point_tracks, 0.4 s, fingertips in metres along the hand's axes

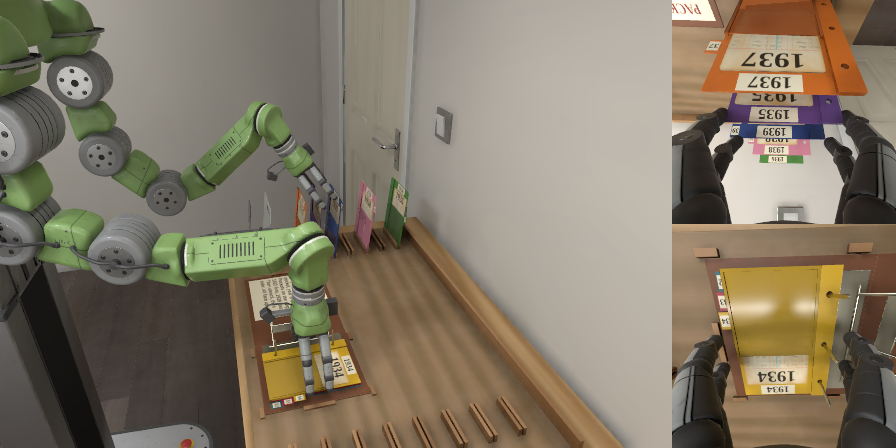R -48 265 953, 1 89 46, -25 -45 86, 126, tips 18 -75 146, 18 75 146, -18 75 146, -18 -75 146. L -38 -91 1319, 55 66 50, -25 -45 86, 121, tips 19 69 147, 18 -69 146, -18 -58 148, -18 59 148. Base. Camera 719, -1 -89 -46
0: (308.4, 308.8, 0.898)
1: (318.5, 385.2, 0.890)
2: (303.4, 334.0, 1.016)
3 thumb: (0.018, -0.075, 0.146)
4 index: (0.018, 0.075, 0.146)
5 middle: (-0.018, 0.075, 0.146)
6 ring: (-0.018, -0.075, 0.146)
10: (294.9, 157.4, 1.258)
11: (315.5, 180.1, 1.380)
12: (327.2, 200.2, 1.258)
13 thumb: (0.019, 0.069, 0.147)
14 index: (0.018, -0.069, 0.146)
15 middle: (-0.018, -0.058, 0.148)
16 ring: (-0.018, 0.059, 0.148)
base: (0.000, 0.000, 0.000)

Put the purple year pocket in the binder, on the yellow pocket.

0: (307.1, 280.4, 0.871)
1: (317.5, 358.9, 0.864)
2: (302.1, 309.7, 0.989)
10: (291.4, 154.9, 1.253)
11: (312.9, 178.8, 1.369)
12: (323.3, 196.7, 1.260)
13 thumb: (0.019, 0.064, 0.148)
14 index: (0.018, -0.062, 0.148)
